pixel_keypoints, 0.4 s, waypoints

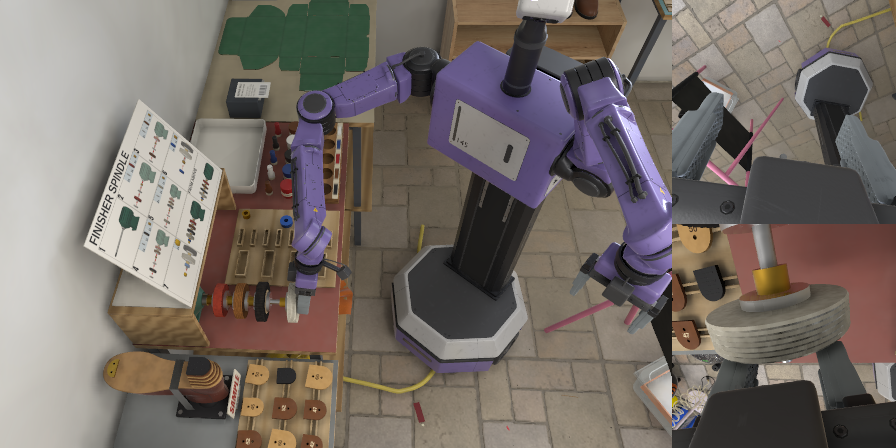R -80 191 1387, -12 76 64, 5 -64 77, 47. L 452 135 929, 4 57 82, -73 -55 42, 94. Camera 1347, -4 -57 -82

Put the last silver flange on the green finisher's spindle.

R466562501460625505463601498 L795565500
